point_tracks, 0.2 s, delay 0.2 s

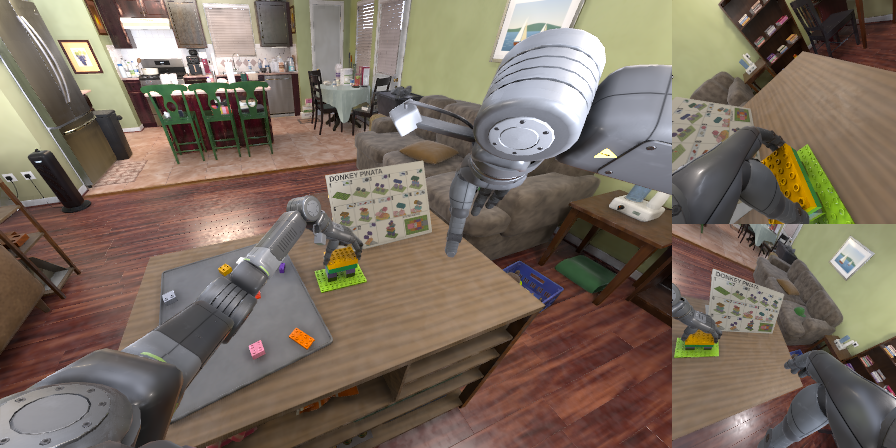R 186 2 393, 0 81 59, 43 -53 73, 96, tips 15 -12 123, 21 106 124, 4 106 125, -13 107 122, -28 104 102. L 20 108 797, 1 80 60, -96 17 -22, 90, tips 15 7 124, 23 -98 126, 6 -97 125, -10 -43 56, -22 -42 51. Base. Camera 661, 0 -81 -59
0: (480.3, 149.0, 0.322)
1: (450.8, 246.8, 0.351)
2: (457.2, 206.6, 0.435)
3: (0.015, -0.012, 0.123)
4: (0.021, 0.106, 0.124)
5: (0.004, 0.106, 0.125)
6: (-0.013, 0.107, 0.122)
7: (-0.028, 0.104, 0.102)
10: (341.9, 227.1, 0.725)
11: (324.7, 260.7, 0.784)
12: (357.7, 253.6, 0.809)
13: (0.015, 0.007, 0.124)
14: (0.023, -0.098, 0.126)
15: (0.006, -0.097, 0.125)
16: (-0.010, -0.043, 0.056)
17: (-0.022, -0.042, 0.051)
base: (0.000, 0.000, 0.000)

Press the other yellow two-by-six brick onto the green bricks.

0: (479.0, 148.9, 0.325)
1: (450.0, 246.1, 0.353)
2: (456.5, 206.3, 0.438)
10: (342.1, 227.5, 0.727)
11: (326.6, 260.6, 0.786)
12: (355.1, 254.9, 0.808)
13: (0.017, -0.045, 0.122)
14: (0.023, -0.072, 0.127)
15: (0.005, -0.073, 0.123)
17: (-0.022, -0.042, 0.052)
